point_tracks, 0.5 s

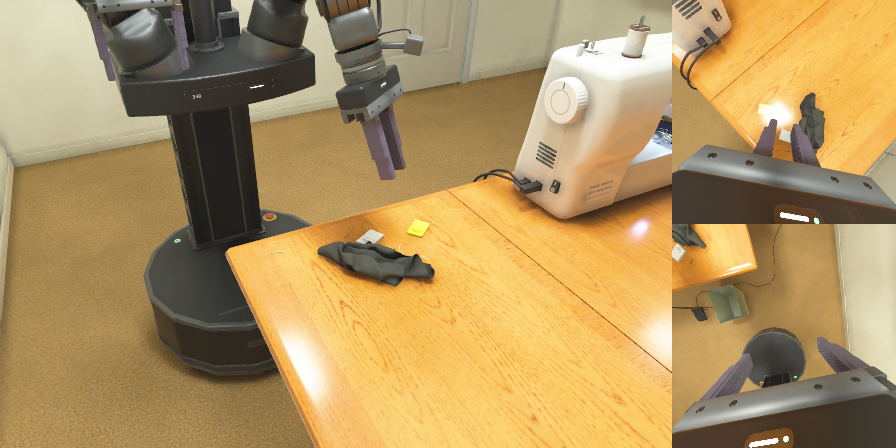R -319 -267 898, 1 82 57, -91 25 -34, 110. L 87 -90 831, 30 86 41, -52 51 -69, 25. Camera 541, -1 -82 -57
0: (130.4, -10.5, 0.829)
1: (185.4, 60.0, 0.920)
2: (106.4, 71.3, 0.876)
10: (369.8, 92.1, 0.782)
11: (384.2, 172.2, 0.816)
12: (396.9, 159.7, 0.847)

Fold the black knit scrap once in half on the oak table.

0: (122.6, -11.4, 0.836)
1: (177.9, 58.7, 0.926)
2: (99.1, 69.8, 0.883)
10: (360.0, 129.7, 0.765)
11: (379.4, 209.3, 0.796)
12: (390.6, 195.0, 0.829)
